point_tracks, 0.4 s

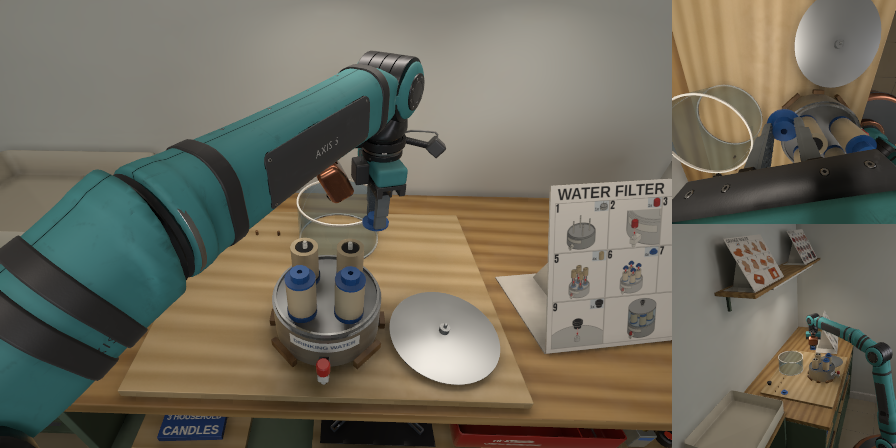R 72 -15 628, 0 79 61, 23 60 -77, 29. Camera 573, 1 -79 -61
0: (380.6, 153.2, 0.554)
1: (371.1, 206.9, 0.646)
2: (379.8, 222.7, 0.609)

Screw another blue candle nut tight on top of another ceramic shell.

0: (352.3, 166.7, 0.514)
1: (341.3, 225.7, 0.598)
2: (358.3, 236.2, 0.576)
